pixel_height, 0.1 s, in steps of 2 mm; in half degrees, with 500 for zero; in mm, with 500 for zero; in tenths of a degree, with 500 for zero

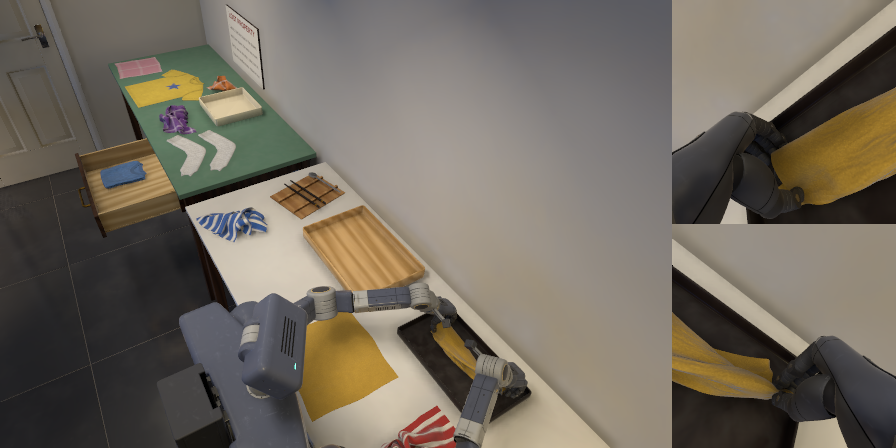R 494 1302 749, 0 100 0, 86 0 50, 0, tips 14 40 125, 22 51 126, 4 50 126, -13 47 122, -27 49 109. L 364 1337 995, 0 100 0, -86 0 -50, 42, tips 15 -16 124, 21 -74 126, 4 -73 125, -12 -73 122, -28 -75 109. Base. Camera 2159, 0 66 75, 100 0 0

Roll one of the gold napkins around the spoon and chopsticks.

R500386428t506536481i497478489m501490495r500501500l500501500 L441325411500500500490t500495500i500506500m500505500r500505500l500504500 B500500500
